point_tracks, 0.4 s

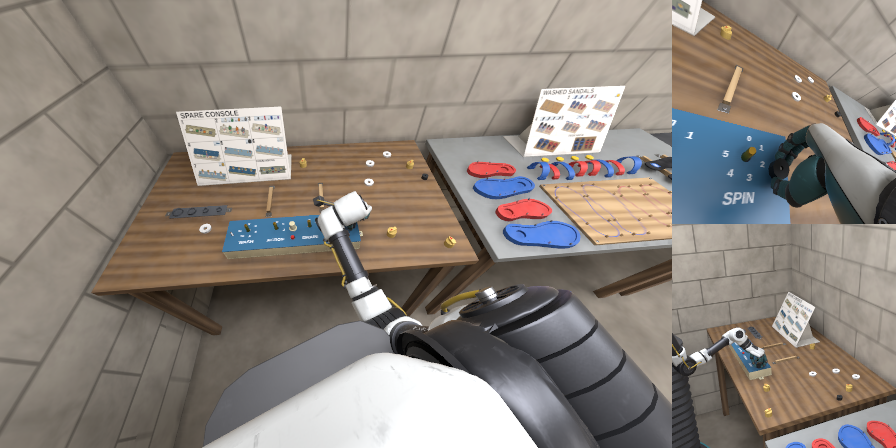R 58 -2 800, -1 62 79, 32 -74 59, 21, tips 14 28 124, 25 65 125, 6 64 125, -10 41 58, -21 40 53. Base. Head -25 52. Camera 704, 0 -61 -79
0: (353.8, 198.8, 0.705)
1: (349.6, 226.7, 0.788)
2: (352.8, 218.1, 0.812)
3: (0.014, 0.028, 0.124)
4: (0.025, 0.065, 0.125)
5: (0.006, 0.064, 0.125)
6: (-0.010, 0.041, 0.058)
7: (-0.021, 0.040, 0.053)
base: (0.000, 0.000, 0.000)
head: (-0.438, 0.909)

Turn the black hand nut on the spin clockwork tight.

0: (353.3, 198.5, 0.705)
1: (347.5, 222.8, 0.798)
2: (354.5, 221.3, 0.802)
3: (0.017, 0.046, 0.119)
4: (0.022, 0.056, 0.122)
5: (0.006, 0.058, 0.122)
6: (-0.010, 0.042, 0.056)
7: (-0.022, 0.042, 0.051)
head: (-0.435, 0.908)
